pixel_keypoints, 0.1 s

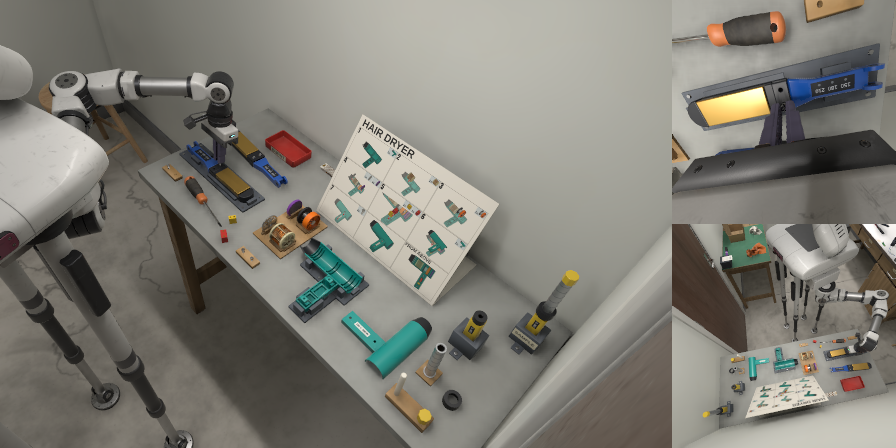R -338 -194 1419, -17 72 68, -69 -57 44, 8. Base. Camera 1021, 7 -66 -75

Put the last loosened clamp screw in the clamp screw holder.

R373345493374401495371396492 B500500500
